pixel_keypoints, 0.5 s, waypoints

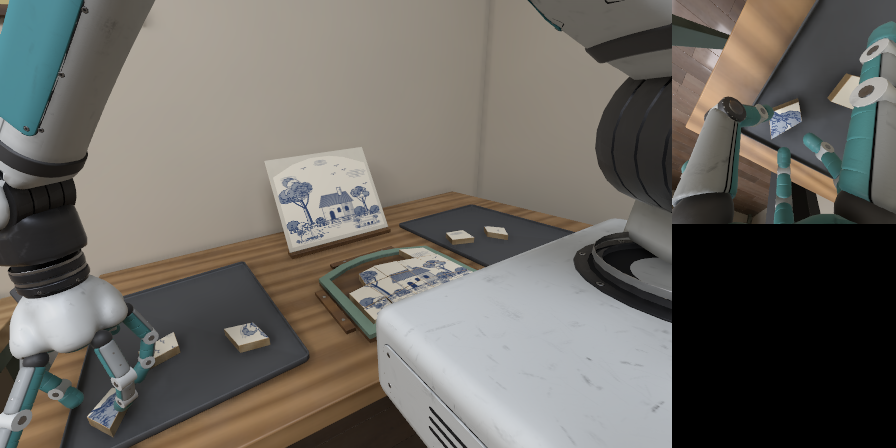R -283 203 381, 9 94 33, 98 -14 15, 51, tips 0 -34 146, 113 -36 129, 20 27 146, -20 27 146, -113 -37 129. Base. Camera 341, -9 -94 -34

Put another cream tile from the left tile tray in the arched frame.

R238649517243777517301758515t500502500i500500499m498498500r502498500l499500499 B500500500
